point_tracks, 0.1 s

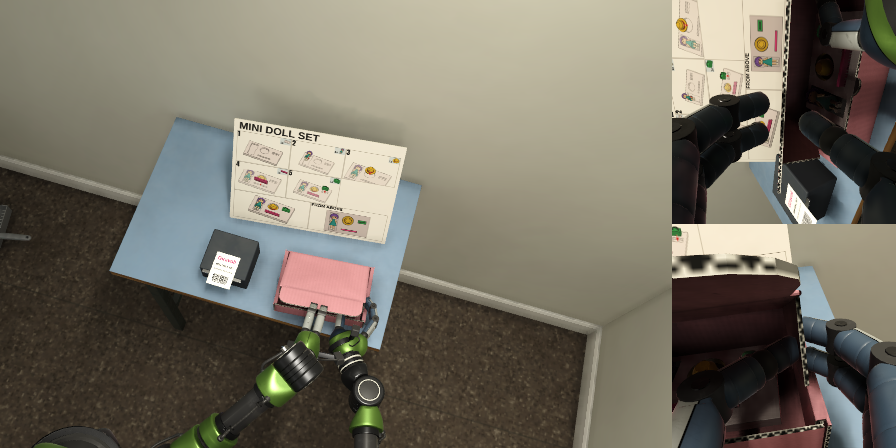R 58 192 1638, 26 -77 58, 96 28 -6, 0, tips 0 3 140, 12 16 145, -12 17 145. L -44 209 1529, 19 -55 81, -19 79 58, 20, tips 0 19 146, 12 -18 146, -12 -17 146. Base. Camera 2477, 6 -38 -92
0: (346.6, 345.3, 1.569)
1: (355.1, 300.8, 1.639)
2: (363.0, 303.1, 1.638)
3: (0.000, 0.003, 0.140)
4: (0.012, 0.016, 0.145)
5: (-0.012, 0.017, 0.145)
10: (303.7, 352.6, 1.431)
11: (314.2, 321.5, 1.541)
12: (317.3, 309.0, 1.518)
13: (0.000, 0.019, 0.146)
14: (0.012, -0.018, 0.146)
15: (-0.012, -0.017, 0.146)
base: (0.000, 0.000, 0.000)

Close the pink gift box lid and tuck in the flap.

0: (346.7, 345.2, 1.569)
1: (355.1, 300.7, 1.639)
2: (363.0, 303.0, 1.638)
3: (0.000, 0.017, 0.130)
4: (0.012, -0.002, 0.138)
5: (-0.012, 0.001, 0.139)
10: (308.6, 351.1, 1.439)
11: (316.0, 319.6, 1.549)
12: (318.5, 306.9, 1.525)
13: (0.000, 0.019, 0.145)
14: (0.012, -0.019, 0.146)
15: (-0.012, -0.018, 0.147)
